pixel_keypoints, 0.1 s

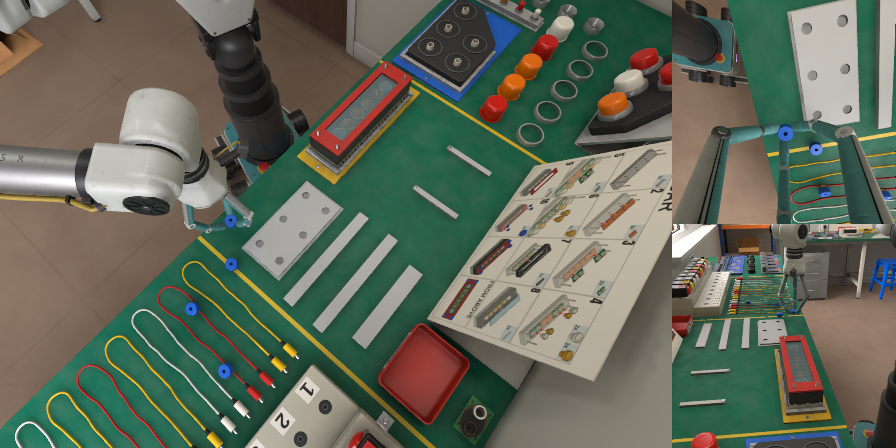R -207 -9 704, 1 36 93, 16 92 -36, 20, tips 0 -14 199, 16 9 199, -14 8 199. Base. Camera 1483, -1 -36 -93

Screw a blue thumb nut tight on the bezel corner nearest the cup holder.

R383418441401457447404474455t500507498i490494497m510494496 B500500500
